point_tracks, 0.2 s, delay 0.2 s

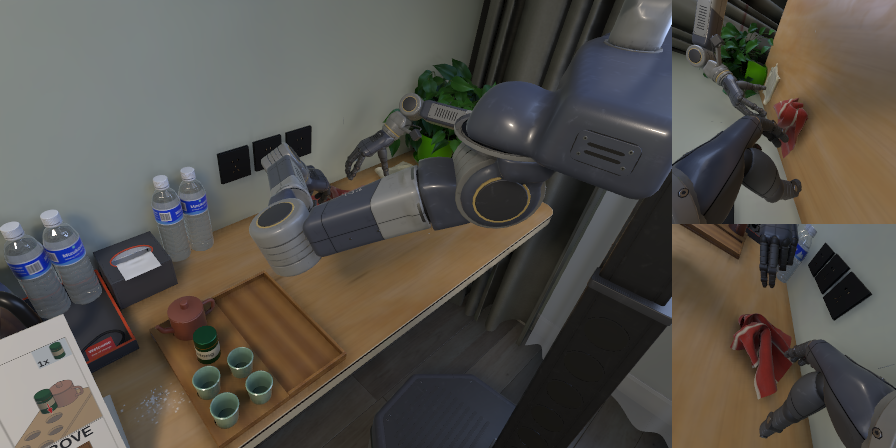R 101 -154 1273, -8 79 60, -96 10 -26, 96, tips 15 -12 123, 21 106 124, 4 106 125, -13 107 122, -28 104 102. L -75 -58 1098, -29 47 83, -81 34 -47, 59, tips 15 -10 124, 24 -84 125, 6 -84 125, -10 -40 66, -22 -39 60. Base. Camera 1472, 4 -79 -61
0: (372.8, 137.7, 1.200)
1: (385.0, 172.1, 1.287)
2: (349.7, 174.6, 1.258)
3: (0.015, -0.012, 0.123)
4: (0.021, 0.106, 0.124)
5: (0.004, 0.106, 0.125)
6: (-0.013, 0.107, 0.122)
7: (-0.028, 0.104, 0.102)
10: (318.3, 175.7, 0.998)
11: (294.2, 205.9, 1.080)
12: (319.1, 196.5, 1.117)
13: (0.015, -0.010, 0.124)
14: (0.024, -0.084, 0.125)
15: (0.006, -0.084, 0.125)
16: (-0.010, -0.040, 0.066)
17: (-0.022, -0.039, 0.060)
base: (0.000, 0.000, 0.000)

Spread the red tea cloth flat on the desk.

0: (372.7, 138.0, 1.200)
1: (384.9, 172.3, 1.288)
2: (349.6, 174.8, 1.258)
10: (329.8, 163.4, 1.078)
11: (301.7, 187.7, 1.157)
12: (322.9, 178.0, 1.200)
15: (0.006, -0.083, 0.125)
